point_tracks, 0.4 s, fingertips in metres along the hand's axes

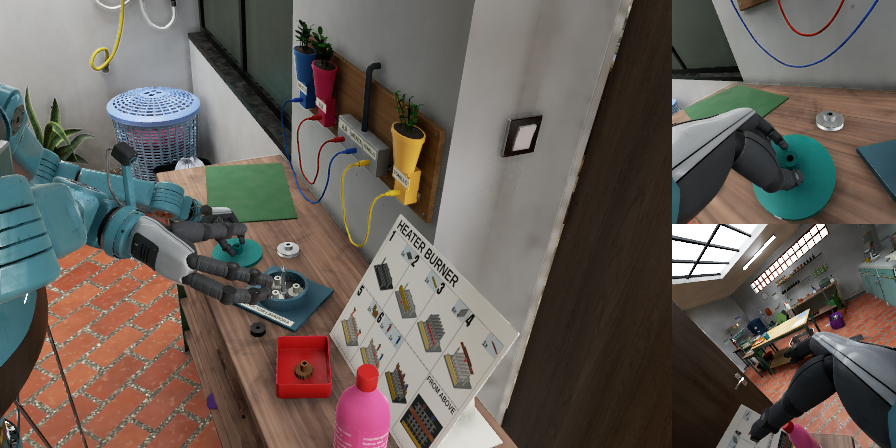R -106 38 722, 89 5 46, 36 54 -76, 96, tips 15 -12 123, 21 106 124, 4 106 125. L -247 52 1464, 44 83 36, -31 51 -80, 23, tips 15 -21 124, 15 -73 126, 7 -43 74. Base. Camera 877, 5 -84 -54
0: (146.6, 251.3, 0.667)
1: (237.1, 228.3, 0.766)
2: (260.7, 283.8, 0.678)
3 thumb: (0.015, -0.012, 0.123)
4 index: (0.021, 0.106, 0.124)
5 middle: (0.004, 0.106, 0.125)
10: (210.5, 203.4, 1.422)
11: (231.4, 248.7, 1.447)
12: (239.0, 239.5, 1.481)
13 thumb: (0.015, -0.021, 0.124)
14 index: (0.015, -0.073, 0.126)
15 middle: (0.007, -0.043, 0.074)
base: (0.000, 0.000, 0.000)

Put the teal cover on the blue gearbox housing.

0: (146.8, 251.1, 0.667)
1: (237.3, 228.1, 0.766)
2: (260.9, 283.6, 0.678)
10: (210.5, 203.3, 1.421)
11: (232.5, 247.2, 1.452)
12: (237.9, 240.6, 1.476)
13 thumb: (0.015, -0.029, 0.124)
14 index: (0.015, -0.063, 0.126)
